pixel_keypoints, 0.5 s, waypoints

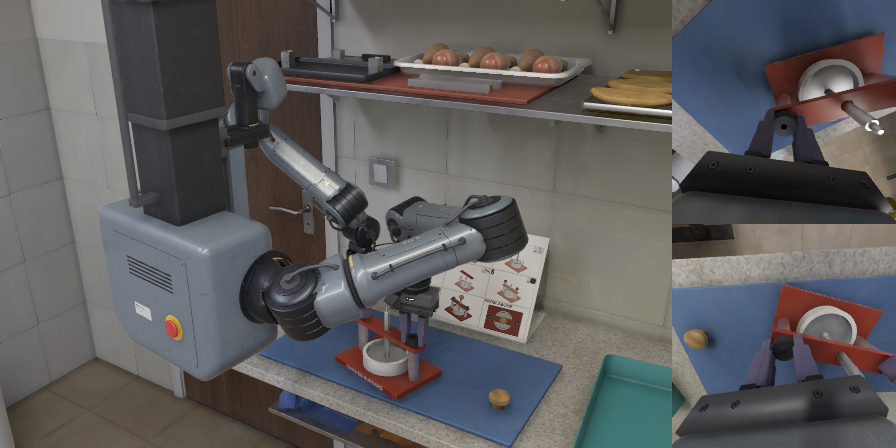R 171 249 1543, 3 93 38, -89 -14 42, 28. L 63 203 1667, 3 92 38, 24 37 -90, 28. Base. Camera 951, -3 -93 -38

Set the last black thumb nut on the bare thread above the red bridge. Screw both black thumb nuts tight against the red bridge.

R577595500589671500563664499 L525557501531634497520617504 B500500500
